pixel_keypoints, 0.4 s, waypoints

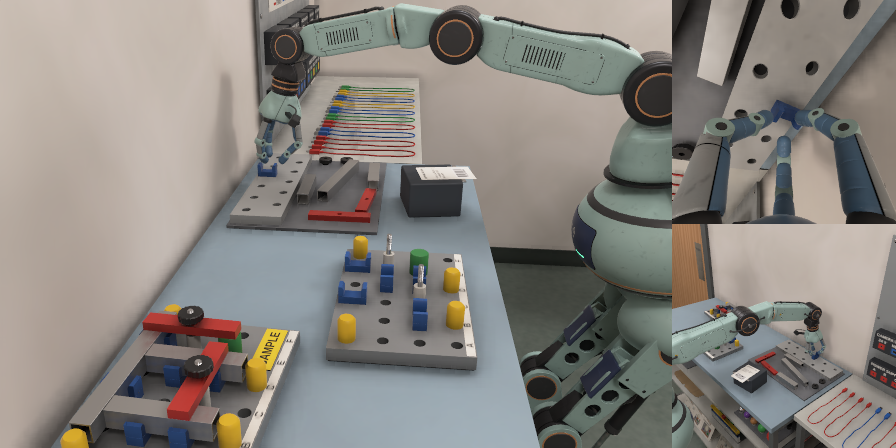R -145 -157 1435, -21 88 42, -97 -24 2, 30, tips 0 -23 147, 20 12 147, -20 12 146. Base. Camera 1370, 0 -91 -41

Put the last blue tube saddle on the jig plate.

R445336506445414506426408506t500500500i501500500m499500500 B500500500
